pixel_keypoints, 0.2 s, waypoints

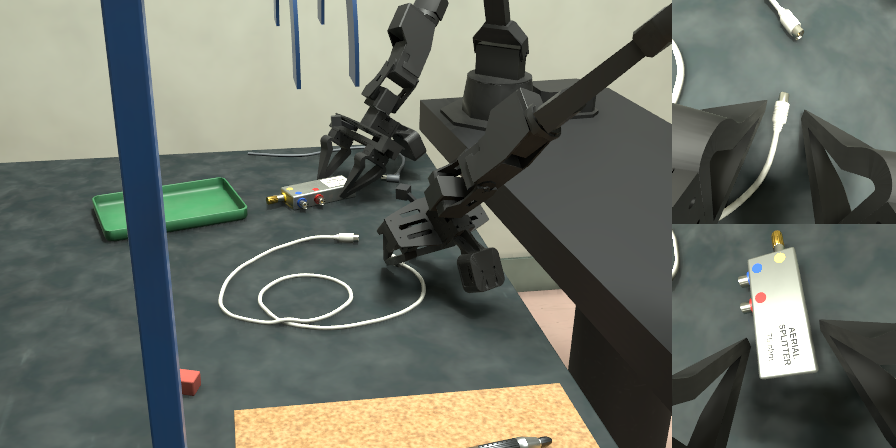R -1 -62 1391, -51 86 3, -53 -34 78, 66. L 86 44 1171, -39 52 77, 81 -22 55, 34. Camera 541, -1 -91 -42

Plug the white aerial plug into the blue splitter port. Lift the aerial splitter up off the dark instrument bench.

R537342500512452501485429498 L607477500
